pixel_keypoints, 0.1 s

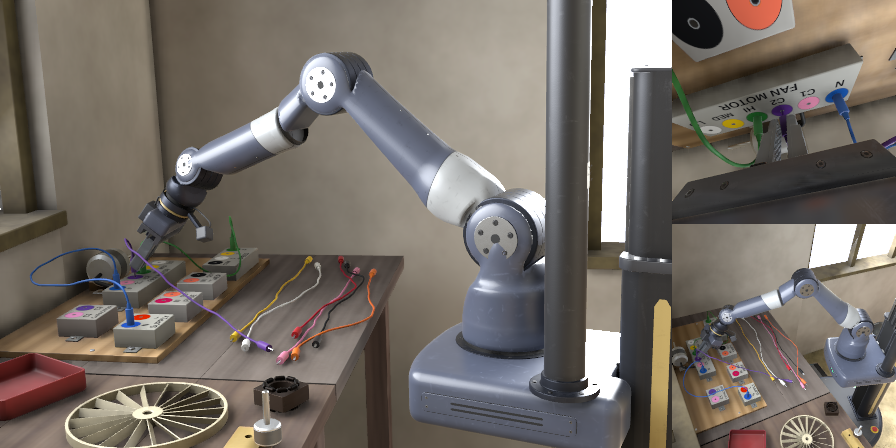R -375 71 1624, -56 77 29, -20 22 -95, 11. Base. Camera 458, -4 -98 -20

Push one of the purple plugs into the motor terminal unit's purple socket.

R336489500306559498303564504 B500500500
